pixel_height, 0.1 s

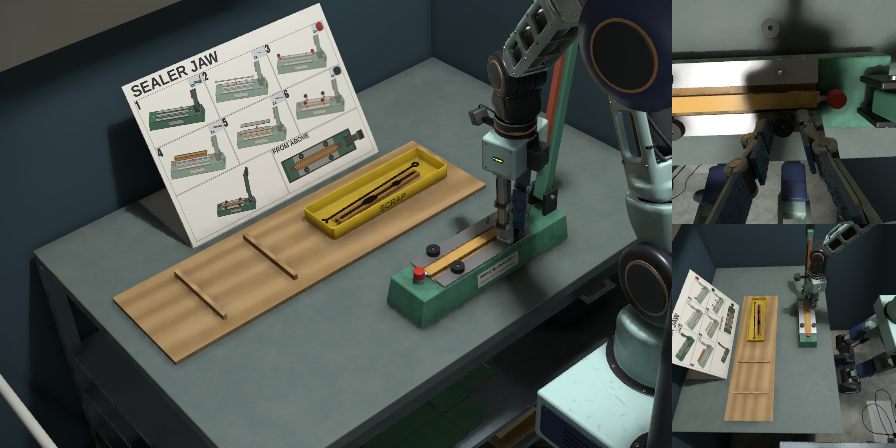R 201 1062 1337, 0 100 0, 63 0 78, 30. Base. Camera 1151, -5 61 79, 100 8 0

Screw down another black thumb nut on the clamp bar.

R512223089500441500500 B500500500
